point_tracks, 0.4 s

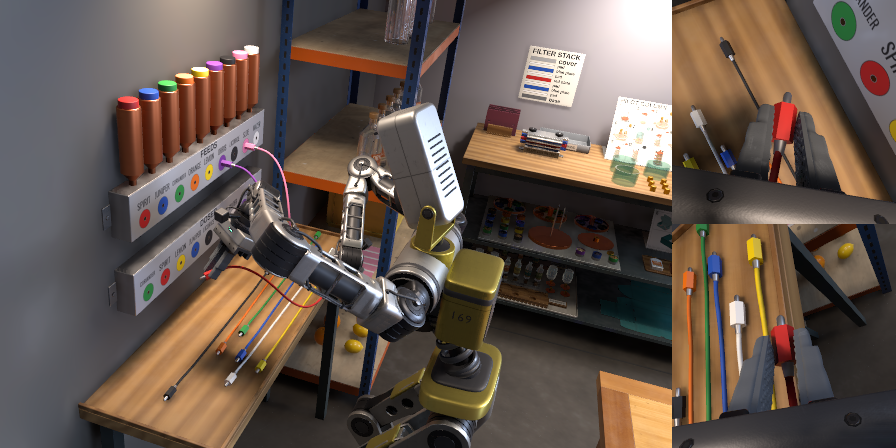R 5 138 1873, -15 21 96, 83 55 1, 17. L -284 107 1464, -58 81 10, -54 -47 70, 17. Base. Camera 1038, 10 -88 -46
0: (343.4, 263.7, 1.757)
1: (331.3, 266.4, 1.872)
2: (341.9, 273.4, 1.873)
10: (240.6, 227.5, 1.452)
11: (208.0, 265.6, 1.477)
12: (214.5, 274.0, 1.451)
base: (0.000, 0.000, 0.000)

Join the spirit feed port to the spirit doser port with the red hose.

0: (338.0, 269.7, 1.681)
1: (317.9, 276.3, 1.785)
2: (324.2, 279.5, 1.790)
10: (239.3, 218.0, 1.409)
11: (206.9, 256.5, 1.440)
12: (208.8, 261.3, 1.424)
